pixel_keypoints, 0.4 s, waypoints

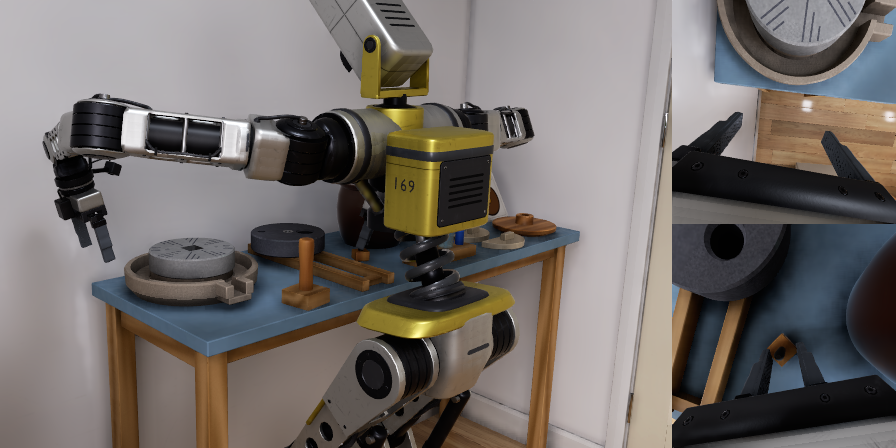R 66 43 1878, -32 90 30, 26 -22 94, 34. L -462 46 1486, 17 91 38, 61 21 -77, 110. Base. Camera 527, 2 -97 -23

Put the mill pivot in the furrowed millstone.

R543458500525526508527523491 L243448500 B500500500
